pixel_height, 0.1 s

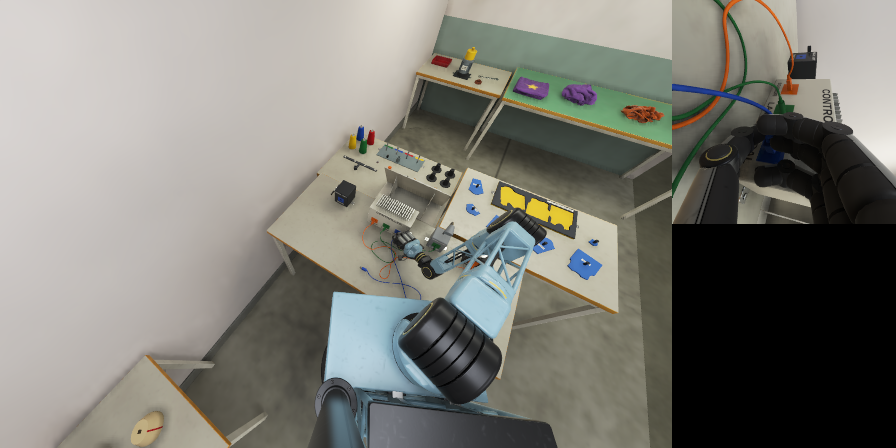R 354 1137 638, -47 24 85, -6 -97 25, 6, tips 0 -36 182, 30 -19 147, 0 -7 162, -30 -22 139. Base. Camera 1211, 0 85 53, 100 0 0

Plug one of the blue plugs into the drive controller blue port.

R397233077501500499506t500505499i500500500m500511507r500500500 B500500500
